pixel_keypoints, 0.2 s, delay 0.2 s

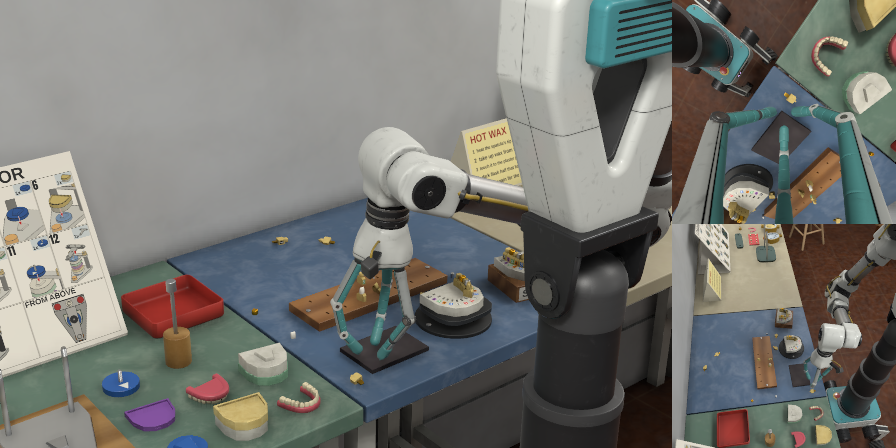R 52 176 1571, -8 89 45, -69 -37 62, 27, tips 0 -20 200, 17 10 199, -17 10 200. Base. Camera 869, -1 -91 -42

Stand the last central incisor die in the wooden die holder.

R532597493533717491511690495i500500500m500500500 B500500500
